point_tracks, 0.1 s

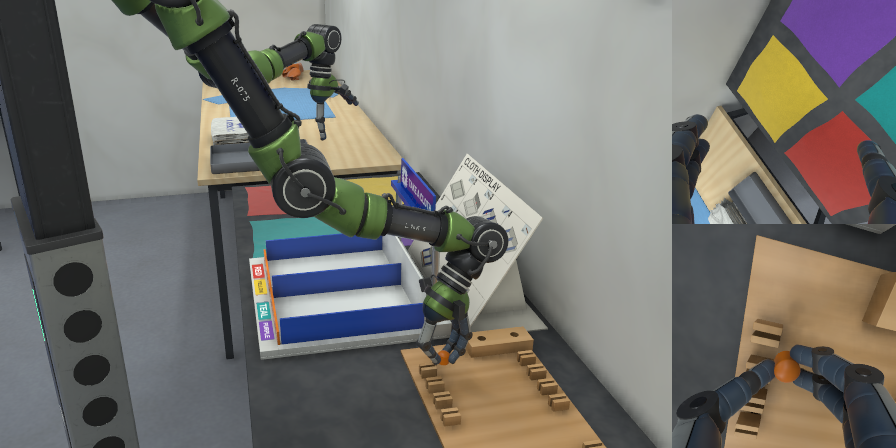R 200 245 1241, 1 91 41, 88 -21 43, 11, tips 0 -14 145, 12 14 147, -12 13 146. L 5 -307 1917, 35 63 69, -57 73 -38, 126, tips 0 75 145, 12 -74 147, -12 -74 147. Base. Camera 795, -2 -91 -41
0: (445.3, 298.4, 1.191)
1: (435.0, 356.2, 1.234)
2: (448.5, 351.4, 1.248)
3: (0.000, -0.014, 0.145)
4: (0.012, 0.014, 0.147)
5: (-0.012, 0.013, 0.146)
10: (321.4, 84.5, 1.834)
11: (322.1, 133.9, 1.889)
12: (351.0, 100.1, 1.944)
13: (0.000, 0.075, 0.145)
14: (0.012, -0.074, 0.147)
15: (-0.012, -0.074, 0.147)
base: (0.000, 0.000, 0.000)

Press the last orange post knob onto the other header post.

0: (444.4, 291.7, 1.189)
1: (437.7, 349.6, 1.233)
2: (445.1, 345.5, 1.244)
3: (0.000, 0.001, 0.138)
4: (0.012, -0.001, 0.141)
5: (-0.012, 0.000, 0.141)
10: (321.2, 84.4, 1.834)
11: (321.9, 133.8, 1.889)
12: (350.8, 100.1, 1.944)
